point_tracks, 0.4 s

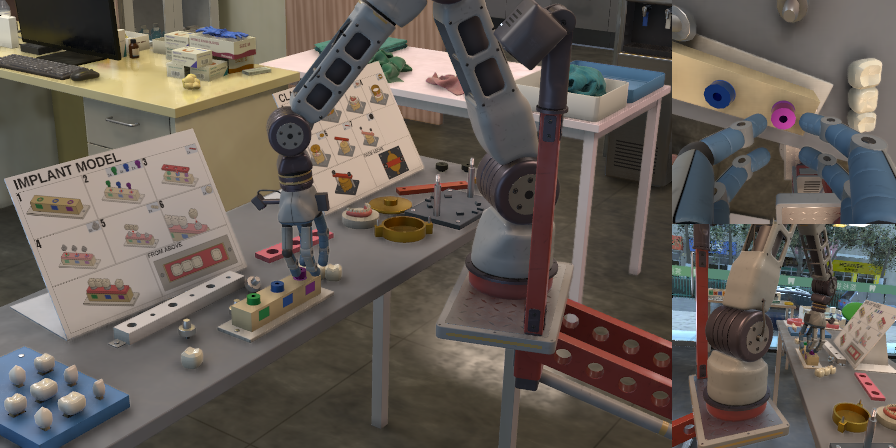R -49 73 1838, 13 93 33, 28 -36 89, 29, tips 19 -23 146, 18 22 146, -18 22 146, -18 -22 146. Base. Camera 826, 0 -93 -37
0: (298.6, 200.9, 1.798)
1: (304.1, 268.3, 1.816)
2: (312.3, 257.7, 1.860)
3: (0.019, -0.023, 0.146)
4: (0.018, 0.022, 0.146)
5: (-0.018, 0.022, 0.146)
6: (-0.018, -0.022, 0.146)
base: (0.000, 0.000, 0.000)

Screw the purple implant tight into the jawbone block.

0: (298.6, 200.7, 1.798)
1: (315.2, 263.3, 1.836)
2: (298.6, 255.1, 1.870)
3: (0.019, -0.022, 0.146)
